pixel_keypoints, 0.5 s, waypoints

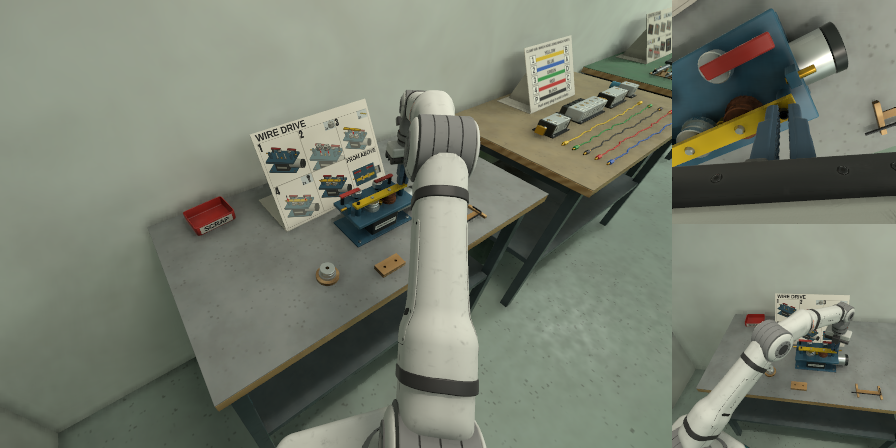R 197 -132 948, 0 73 69, 97 -17 18, 8. Base. Camera 696, 0 -73 -69

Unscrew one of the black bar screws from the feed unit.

R572378501565435496565429505
